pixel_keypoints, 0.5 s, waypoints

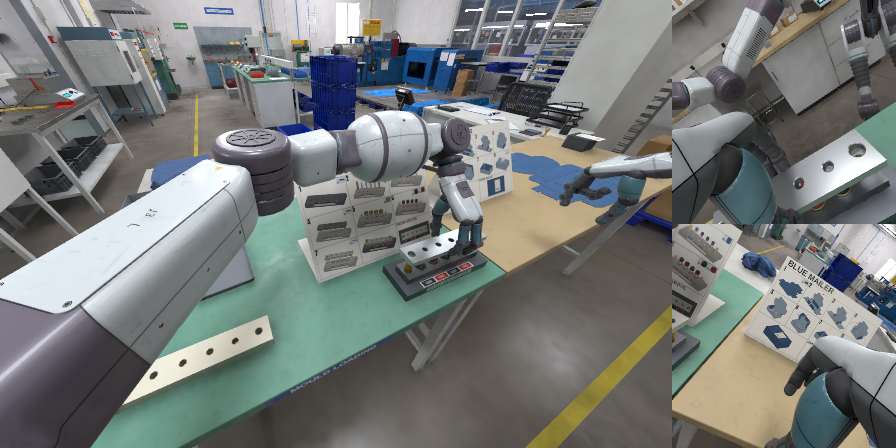R 652 -41 589, -1 77 63, -34 -60 73, 41, tips 21 16 154, 21 100 155, 9 54 93. L 290 44 591, 0 78 63, -41 -57 71, 49, tips 20 -22 153, 31 -91 155, 6 -92 155. Base. Head 5 39. Camera 1374, 0 -77 -63

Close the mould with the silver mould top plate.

R783411495758483500735467491t500500500i500500500m500500500 L624466498600514492615533510t502468492i499522495m500512496 B500500500
